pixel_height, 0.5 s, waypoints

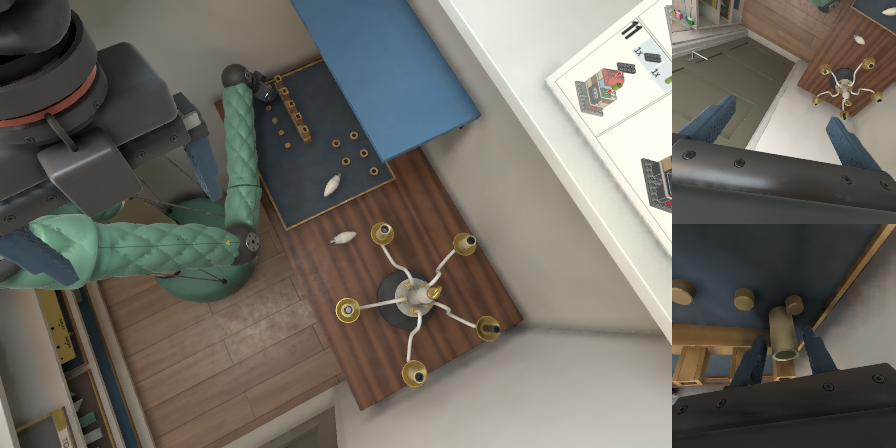R -213 1161 769, 30 87 40, -80 0 60, 44. L -146 282 70, -3 96 -29, 77 20 61, 110. Base. Camera 1215, 2 97 24, 100 -2 0

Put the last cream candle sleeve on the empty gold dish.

R268090049500500500480 L139222933 B500500500
